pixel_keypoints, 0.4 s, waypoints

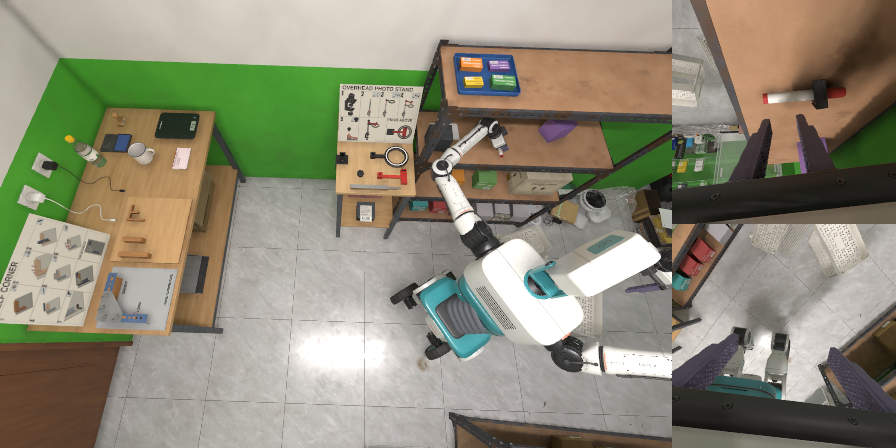R 994 173 1095, -1 34 94, 51 81 -29, 128. L 833 -391 1525, 67 16 73, -15 -93 34, 36. Base. Camera 1425, 1 -35 -94

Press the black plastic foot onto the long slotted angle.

R808560501 L649358529655364526659377526 B500500500
